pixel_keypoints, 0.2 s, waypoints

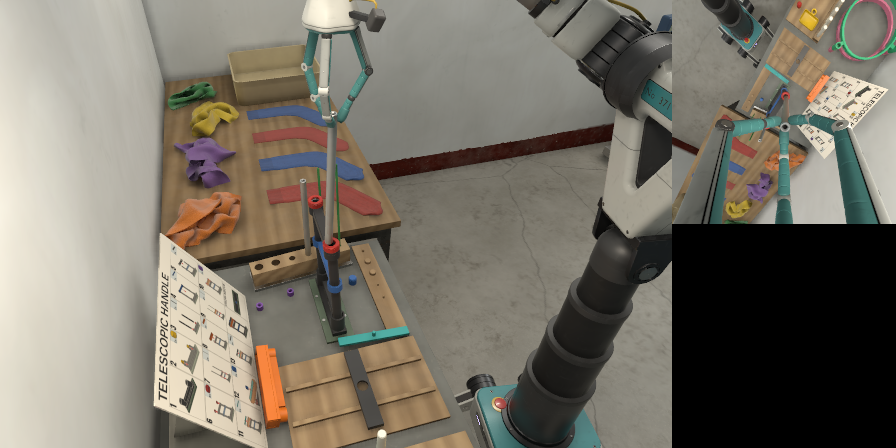R -4 -176 776, 1 76 65, -95 20 -22, 11, tips 0 -11 199, 11 7 199, -10 6 198. Base. Camera 951, -2 -76 -65

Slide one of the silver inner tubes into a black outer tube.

R495227497502336495490338499t500505499i492496497m507498498 B500500500
